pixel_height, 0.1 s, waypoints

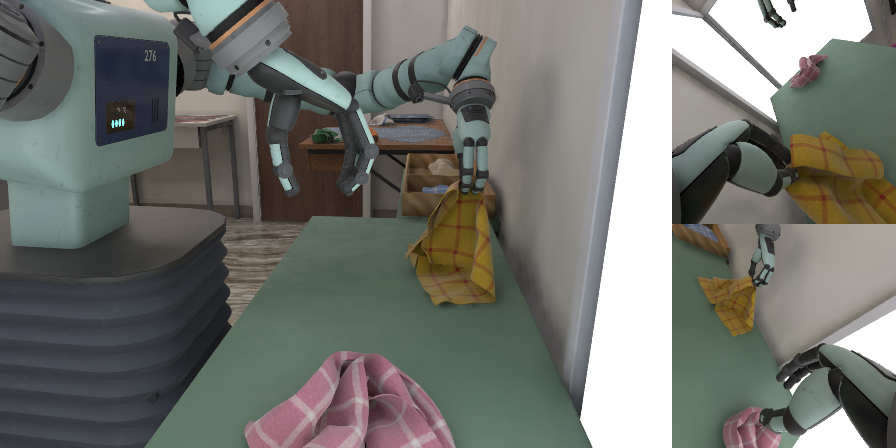R -17 94 438, 0 100 0, 96 0 27, 35, tips 13 16 104, 18 63 105, 3 63 105. L 185 161 710, -1 100 0, -1 0 100, 0, tips 13 -36 103, 18 -48 104, 3 -49 104. Base. Camera 297, 0 29 96, 100 1 0

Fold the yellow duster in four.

R317180203500500500501t500500500i500499500m500499500 L479201112500497499499t500494498i500505498m500502499 B500500500
